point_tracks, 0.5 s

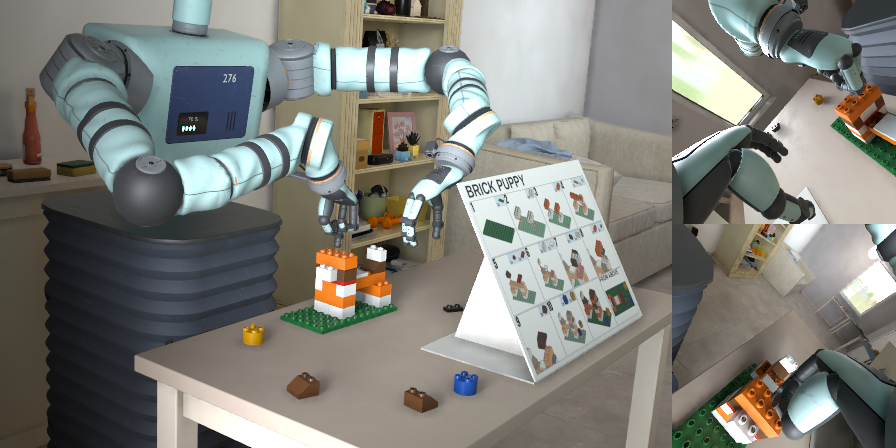R 4 30 1424, -4 98 21, 62 -14 77, 0, tips 20 38 70, 14 41 105, 5 36 63. L 138 19 1364, -5 97 22, 66 -13 74, 58, tips 13 -4 104, 18 -75 105, 4 -75 105. Base. Camera 467, 5 -98 -22
0: (340.2, 169.1, 1.399)
1: (333.4, 241.8, 1.417)
2: (340.8, 239.9, 1.432)
3: (0.020, 0.038, 0.070)
4: (0.014, 0.041, 0.105)
5: (0.005, 0.036, 0.063)
10: (427.6, 160.0, 1.338)
11: (436.4, 231.5, 1.393)
12: (407.5, 238.6, 1.335)
13: (0.013, -0.004, 0.104)
14: (0.018, -0.075, 0.105)
15: (0.004, -0.075, 0.105)
base: (0.000, 0.000, 0.000)

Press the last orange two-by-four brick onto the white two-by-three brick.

0: (339.9, 176.2, 1.403)
1: (333.1, 248.7, 1.419)
2: (340.6, 246.8, 1.434)
3: (0.018, 0.037, 0.068)
4: (0.014, 0.040, 0.105)
10: (427.7, 160.2, 1.338)
11: (436.5, 231.6, 1.393)
12: (407.7, 238.7, 1.335)
15: (0.004, -0.076, 0.105)
